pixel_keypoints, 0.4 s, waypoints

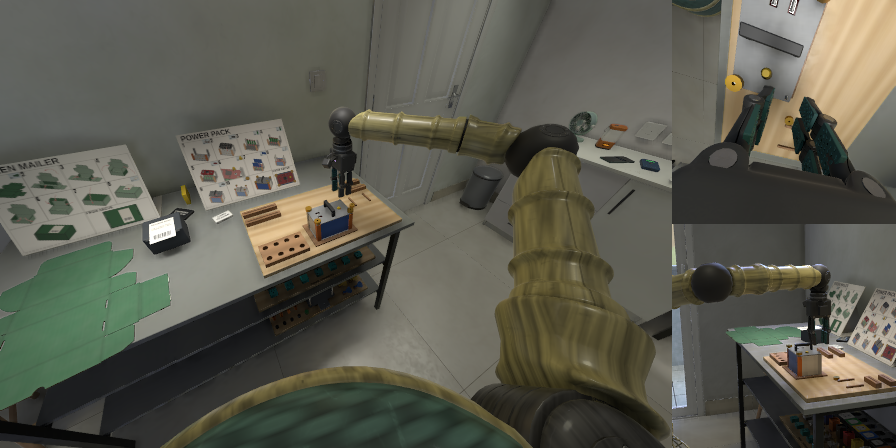R 20 -132 826, 0 74 67, -49 -58 64, 36. Camera 617, 0 -74 -67

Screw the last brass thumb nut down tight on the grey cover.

R514418622517462615509452608
